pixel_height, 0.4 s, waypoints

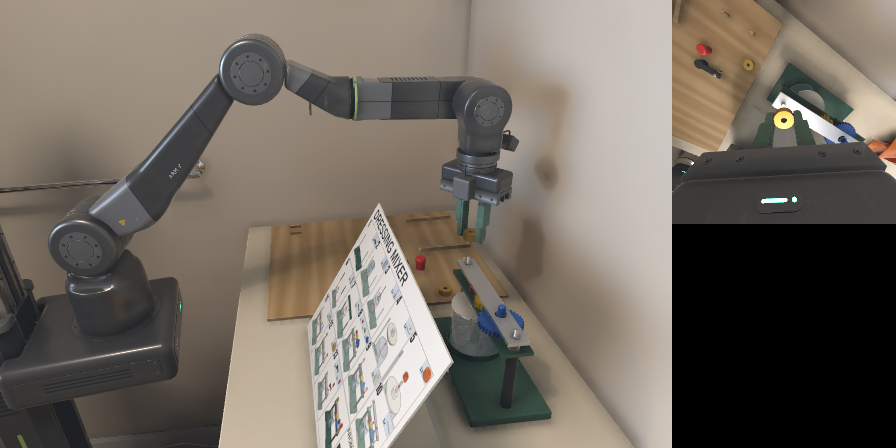R 221 413 779, 0 100 1, 69 1 -73, 26. Base. Camera 632, -2 44 90, 100 5 0

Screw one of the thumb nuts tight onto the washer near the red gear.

R470231218499500500495 B500500500
